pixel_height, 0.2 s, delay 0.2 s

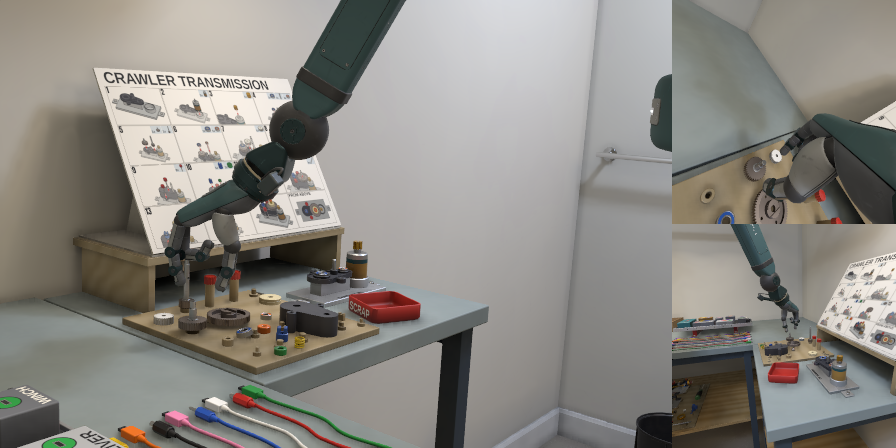R -167 255 1021, -4 100 -1, -98 -4 20, 25, tips 15 19 124, 15 75 125, 6 44 74. Base. Camera 336, 1 17 99, 100 -5 0

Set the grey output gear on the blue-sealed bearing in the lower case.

R192281079498500500501t500500500i500500500m500500500 B500500500
